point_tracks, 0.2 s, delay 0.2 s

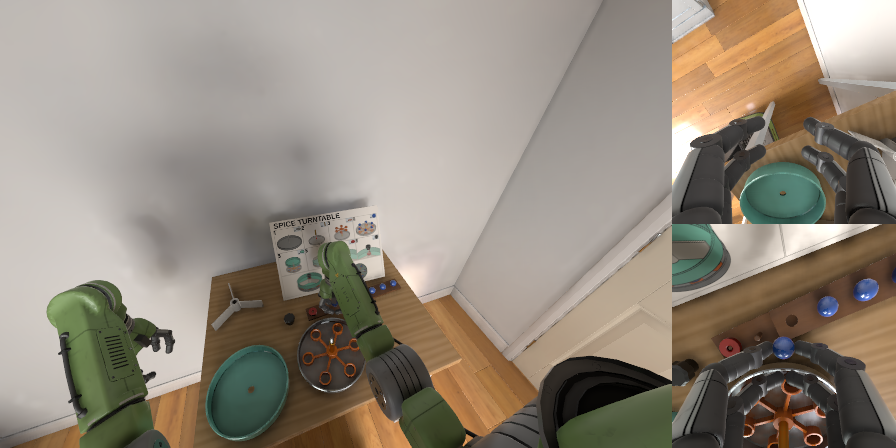R -5 286 773, 0 79 62, 100 2 -2, 20, tips 18 -18 146, 18 18 146, -18 9 143, -18 -8 143. L -473 353 580, 0 79 61, 14 -61 78, 42, tips 19 29 146, 18 -29 146, -18 -29 146, -18 29 146. Base. Camera 754, 0 -79 -61
0: (333.6, 284.4, 0.699)
1: (327.8, 305.6, 0.774)
2: (339.5, 305.9, 0.773)
3: (0.018, -0.018, 0.146)
4: (0.018, 0.018, 0.146)
5: (-0.018, 0.009, 0.143)
6: (-0.018, -0.008, 0.143)
10: (125.8, 337.2, 0.507)
11: (161.4, 347.0, 0.604)
12: (142.8, 373.0, 0.556)
13: (0.019, 0.029, 0.146)
14: (0.018, -0.029, 0.146)
15: (-0.018, -0.029, 0.146)
16: (-0.018, 0.029, 0.146)
base: (0.000, 0.000, 0.000)

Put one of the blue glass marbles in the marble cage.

0: (321.7, 300.4, 0.642)
1: (319.1, 322.9, 0.713)
2: (327.0, 321.0, 0.718)
3: (0.018, -0.014, 0.144)
4: (0.018, 0.010, 0.144)
5: (-0.018, 0.013, 0.144)
6: (-0.018, -0.011, 0.144)
10: (125.6, 337.4, 0.506)
11: (161.3, 347.1, 0.604)
12: (142.5, 373.3, 0.555)
14: (0.018, -0.030, 0.147)
16: (-0.018, 0.030, 0.146)
